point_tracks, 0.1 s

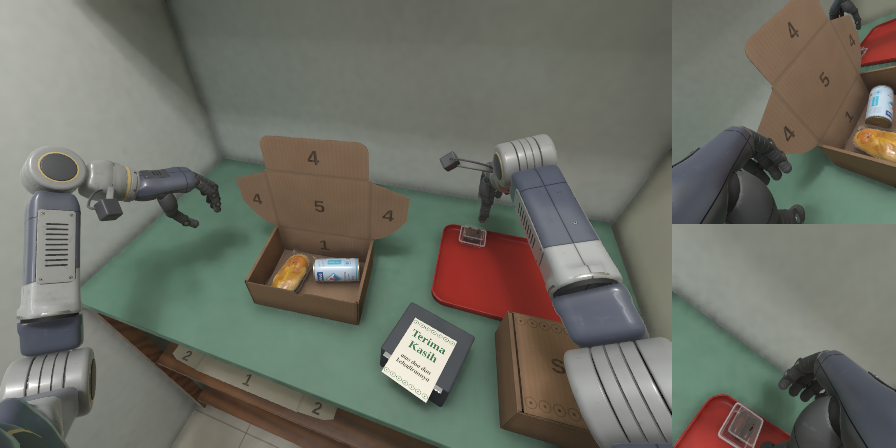R 322 -43 684, 12 65 75, 35 -74 58, 59, tips 15 10 124, 21 83 126, 4 84 126, -13 84 121, -27 86 109. L -269 -21 639, 25 57 78, -72 65 -25, 36, tips 15 -21 124, 21 -72 126, 4 -72 126, -13 -73 121, -27 -75 109. Base. Camera 1411, -6 -72 -69
0: (498.0, 158.9, 0.594)
1: (481.5, 216.1, 0.661)
2: (484.2, 190.9, 0.707)
3: (0.015, 0.010, 0.124)
4: (0.021, 0.083, 0.126)
5: (0.004, 0.084, 0.126)
6: (-0.013, 0.084, 0.121)
7: (-0.027, 0.086, 0.109)
10: (163.0, 171.4, 0.546)
11: (191.5, 221.7, 0.632)
12: (214.0, 204.1, 0.646)
13: (0.015, -0.021, 0.124)
14: (0.021, -0.072, 0.126)
15: (0.004, -0.072, 0.126)
16: (-0.013, -0.073, 0.121)
17: (-0.027, -0.075, 0.109)
base: (0.000, 0.000, 0.000)

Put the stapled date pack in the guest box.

0: (502.1, 155.7, 0.602)
1: (484.4, 212.4, 0.670)
2: (487.0, 187.6, 0.716)
10: (162.9, 171.4, 0.545)
11: (191.4, 221.8, 0.632)
12: (214.1, 204.1, 0.646)
13: (0.015, -0.022, 0.124)
14: (0.021, -0.073, 0.126)
16: (-0.013, -0.072, 0.121)
17: (-0.027, -0.074, 0.109)
